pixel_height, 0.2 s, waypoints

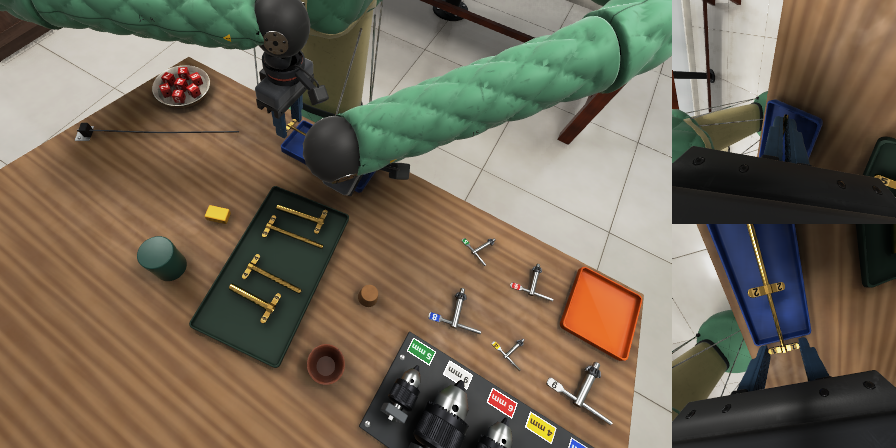R -75 560 504, -2 100 0, -53 -2 -85, 41. L 71 566 407, 28 83 48, -45 55 -70, 5. Camera 604, 3 89 45, 100 -3 0

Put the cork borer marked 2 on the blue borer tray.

R301129043500500500490 L362165038500500500495
